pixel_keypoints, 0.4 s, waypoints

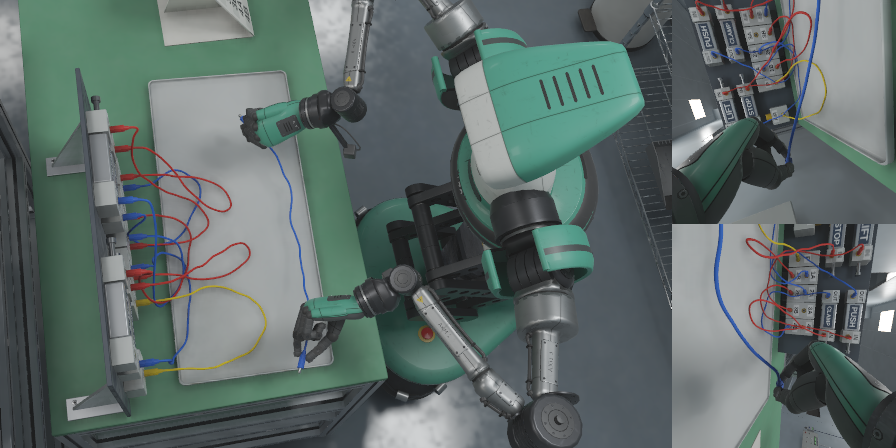R -168 -195 1662, -64 -27 72, -69 60 -39, 0, tips 15 36 124, 16 57 125, 7 45 63, -10 43 56, -22 42 51. L -55 225 1494, -41 90 16, 91 41 0, 0, tips 14 -36 124, 16 -58 126, 7 -45 65, -10 -42 57, -22 -41 52. Base. Camera 1592, 13 -36 -93

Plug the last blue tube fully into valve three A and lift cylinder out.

R451377485406367477403375478t501513496i502488496m500499500r500499500l501499500 L507608459467692460461684461t502486495i502514495m500500499r500499499l500500500 B500500500
